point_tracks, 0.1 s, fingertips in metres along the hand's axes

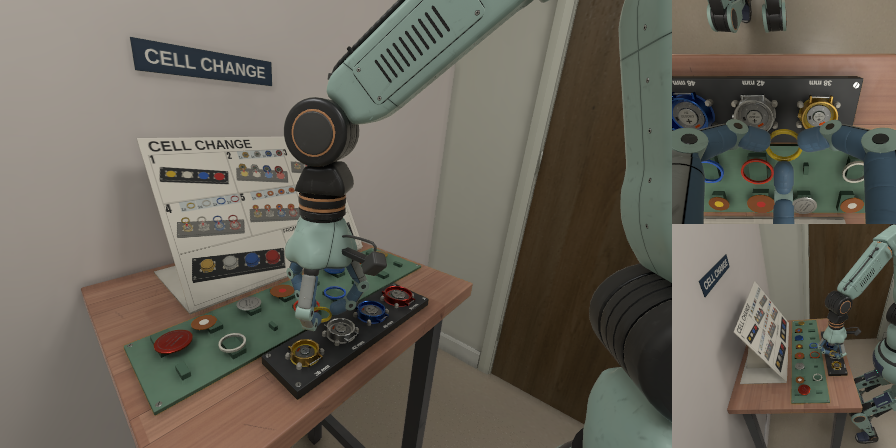R -23 130 442, -3 94 33, -97 5 -24, 27, tips 0 -22 133, 19 11 132, -18 10 132. Base. Camera 1179, 3 -95 -31
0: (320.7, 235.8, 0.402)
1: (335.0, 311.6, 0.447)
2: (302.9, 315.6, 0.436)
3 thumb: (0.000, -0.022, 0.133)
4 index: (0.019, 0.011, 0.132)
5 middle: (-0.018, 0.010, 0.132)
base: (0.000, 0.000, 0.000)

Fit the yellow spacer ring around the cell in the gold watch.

0: (307.7, 252.7, 0.379)
1: (318.5, 332.4, 0.421)
2: (294.9, 335.6, 0.413)
3 thumb: (0.000, -0.020, 0.131)
4 index: (0.017, 0.010, 0.130)
5 middle: (-0.016, 0.009, 0.130)
